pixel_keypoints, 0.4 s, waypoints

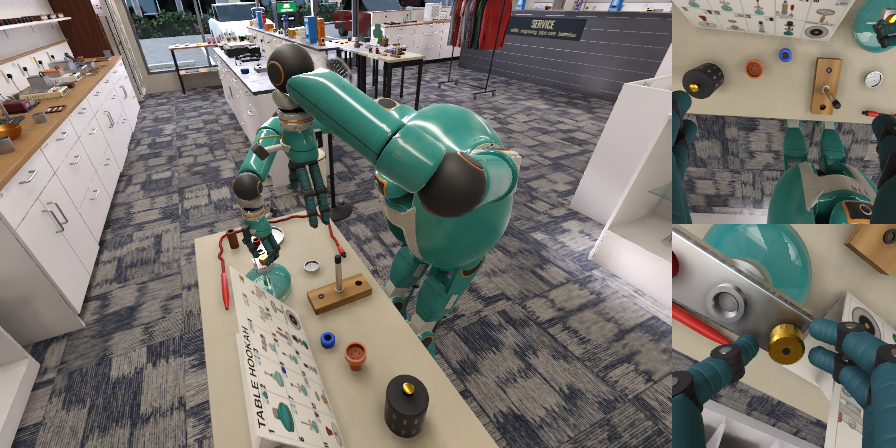R -217 96 953, 3 81 58, 86 27 -43, 36, tips 0 -27 146, 12 26 146, -12 26 146. L -59 -49 633, 4 81 58, -40 -52 75, 126, tips 0 75 145, 12 -74 147, -12 -74 147. Base. Camera 818, -4 -81 -58

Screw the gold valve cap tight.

R419499498419550480434545517t500508500i500492500m500493500 L462373501458438500482490500 B499500500
